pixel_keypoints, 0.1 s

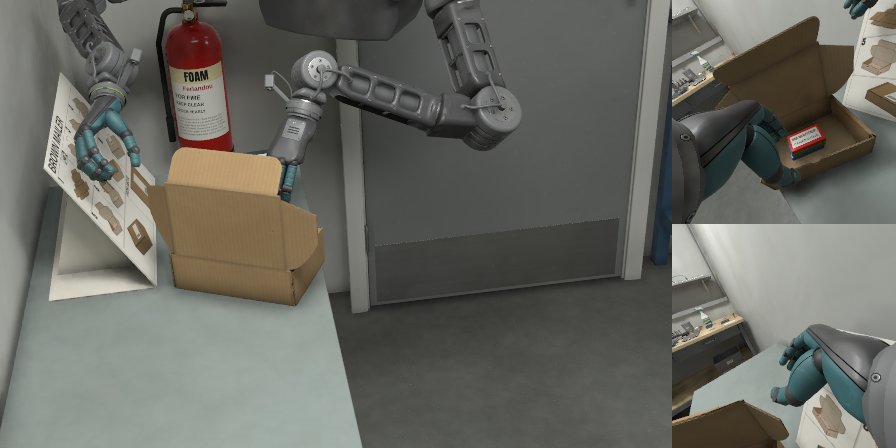R -366 -101 1851, 55 81 -21, -70 30 -65, 38, tips 15 20 124, 21 73 126, 4 73 126, -13 74 121. L -105 -59 1958, -13 85 50, 26 -46 85, 57, tips 15 -11 125, 21 -83 126, 4 -83 126, -13 -83 122. Base. Camera 1897, -5 -86 -51

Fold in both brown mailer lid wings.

R251327500298404499274417501t500500500i500500500m500500500r500500500 L488360481468434480459459478t500500500i500499500m500499500r500500500
